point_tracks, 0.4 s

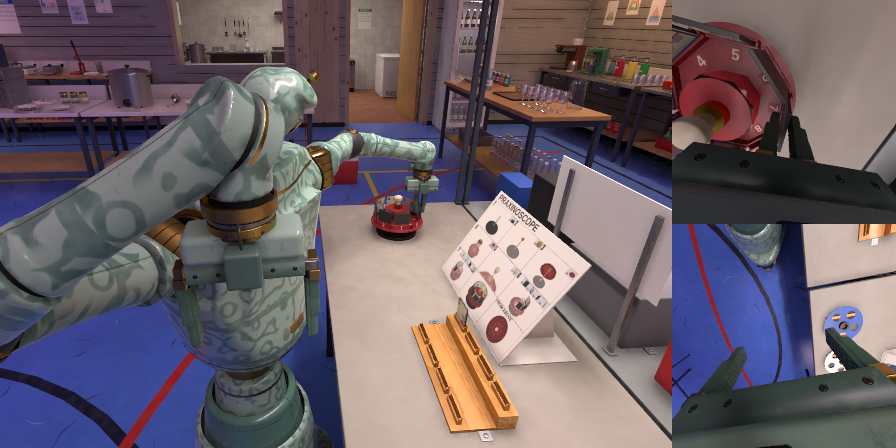R -87 110 446, 1 90 43, 99 -7 12, 110. L 306 -56 1539, 0 90 43, 100 -3 6, 14. Base. Camera 715, 0 -90 -44
0: (241.8, 225.0, 0.394)
1: (191.4, 332.2, 0.439)
2: (314.6, 319.8, 0.454)
10: (421.1, 176.8, 1.487)
11: (422.7, 207.6, 1.540)
12: (413.6, 207.9, 1.538)
base: (0.000, 0.000, 0.000)

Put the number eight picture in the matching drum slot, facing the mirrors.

0: (241.9, 225.2, 0.394)
1: (191.4, 332.4, 0.438)
2: (314.7, 320.0, 0.454)
10: (422.1, 168.4, 1.470)
11: (425.7, 199.8, 1.523)
12: (412.4, 200.1, 1.521)
